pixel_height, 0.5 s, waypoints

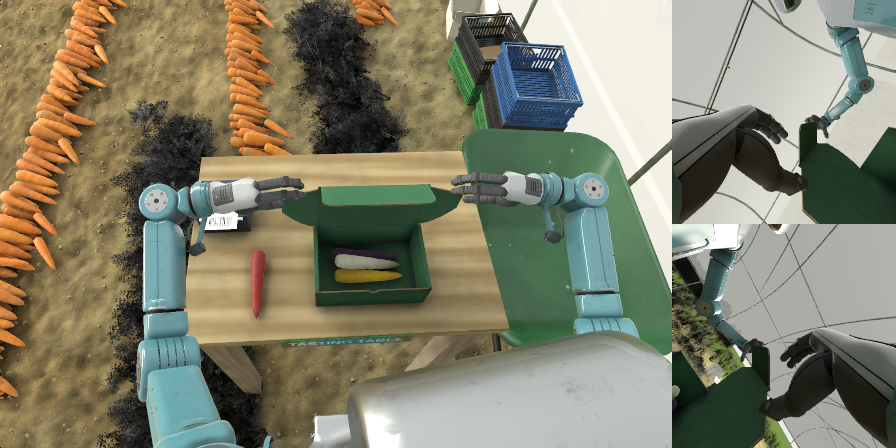R 273 668 462, -84 49 23, -54 -81 -23, 66, tips 15 6 124, 21 88 125, 4 87 125. L -69 667 442, 81 49 32, -55 82 17, 65, tips 15 -7 125, 21 -87 126, 4 -87 125. Base. Camera 929, 3 86 50, 100 -4 0

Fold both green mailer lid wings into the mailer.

R471186251554472468501t500501500i500500500m500500500 L275192250550528538501t500501500i500500500m500500500 B500500500
